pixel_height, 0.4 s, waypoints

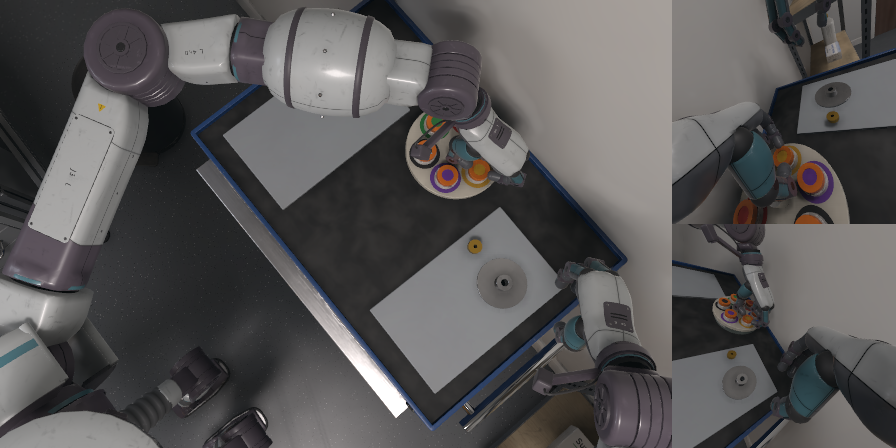R 345 885 24, 0 100 1, 27 -1 96, 46, tips 21 25 153, 34 92 155, 9 91 155. L 247 987 263, -3 100 0, -92 -3 38, 15, tips 25 -33 132, 27 -82 135, 9 -55 80. Base. Camera 1042, 0 99 17, 100 0 0

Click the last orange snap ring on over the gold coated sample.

R567305156499499500501t500500500i500500500m500500500 L479167058501500500485t502483493i503520490m500500500 B500500500
